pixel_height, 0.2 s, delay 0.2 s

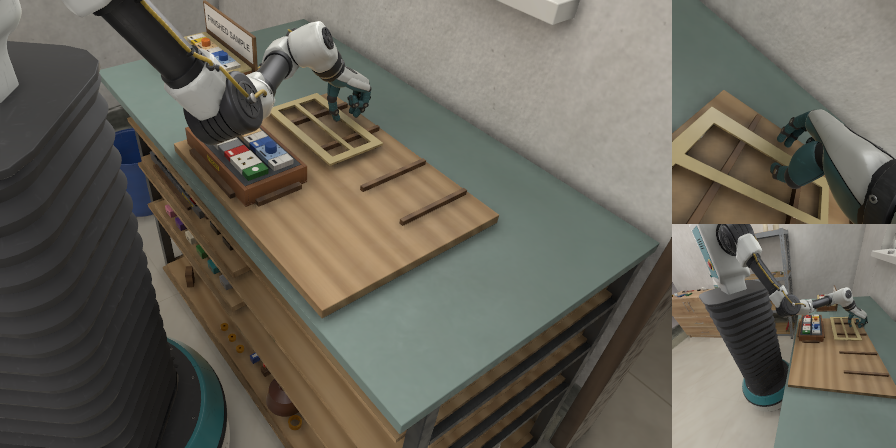R 49 688 1137, 0 100 0, 81 0 58, 33, tips 15 23 124, 24 71 125, 7 70 125, -10 40 66, -22 39 60. Base. Camera 743, 3 67 74, 100 -4 0

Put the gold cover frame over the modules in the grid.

R344116044500500500501t500501500i500500500m500500500r500501500l500500499 B500500500
